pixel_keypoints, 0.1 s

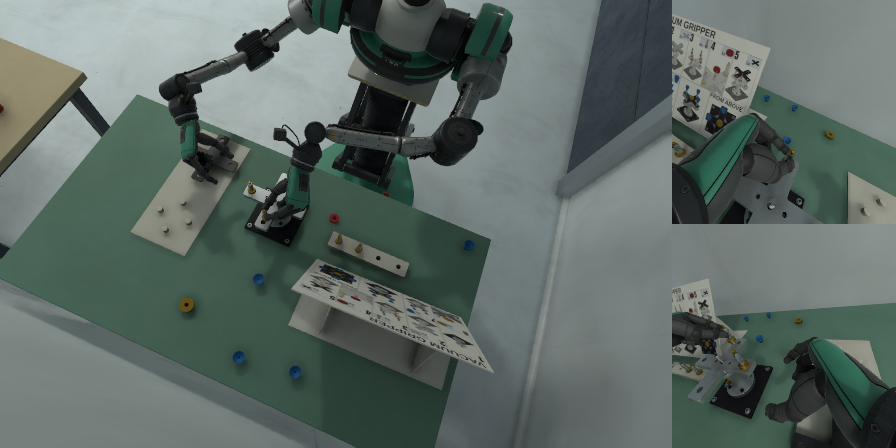R -303 -148 984, 66 53 53, -38 85 -37, 46, tips 15 5 124, 15 89 125, 6 44 74, -10 40 66, -21 39 59. L -165 -29 908, -75 46 48, -35 -88 31, 0, tips 15 -35 125, 16 -57 126, 6 -45 64, -10 -42 57, -22 -41 52. Base. Camera 1004, 8 -37 -92

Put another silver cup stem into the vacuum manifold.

R345370500t500500500i500500500m500500500r500500500l500501499 L464444501429478499431485502t501492498i501509497m500500500r500500500l500500501 B500500500
